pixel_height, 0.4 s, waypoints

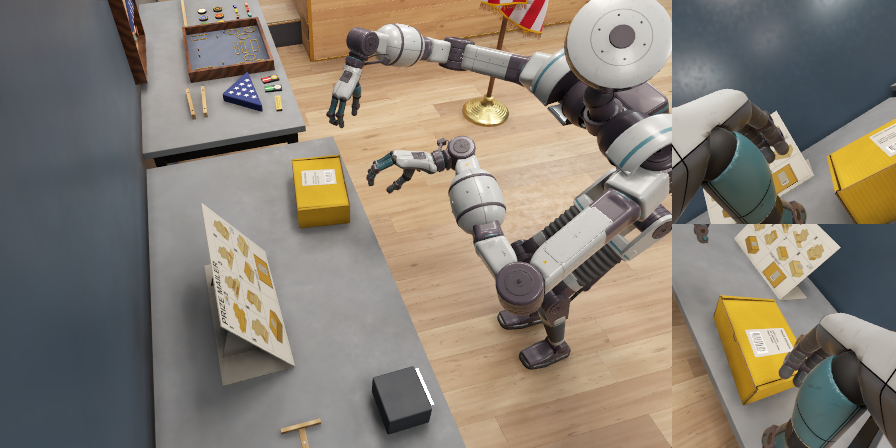R 16 1094 1549, 1 100 -1, -63 -1 -78, 62, tips 21 17 153, 30 99 154, 6 99 154. L 118 1114 1229, -64 76 -11, 75 65 13, 62, tips 21 -17 153, 29 -99 154, 6 -99 155. Base. Camera 1303, -1 72 69, 100 2 0

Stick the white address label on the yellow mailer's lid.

R349109216501507501501t500500500i500500500m500500500 L381182189500500500501t500501500i500500500m500500500 B500500500
